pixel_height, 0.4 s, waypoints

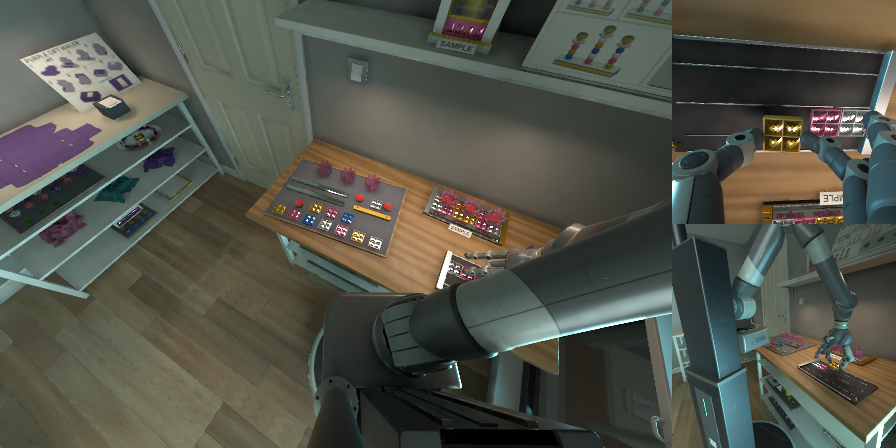R 557 754 249, -8 100 5, -87 -9 48, 42, tips 0 -36 176, 30 99 175, 0 30 177, -30 108 170. Camera 825, 0 85 53, 100 0 0

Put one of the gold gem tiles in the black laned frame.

R498280058500500499485t500512497i500500500m500484496r500500500
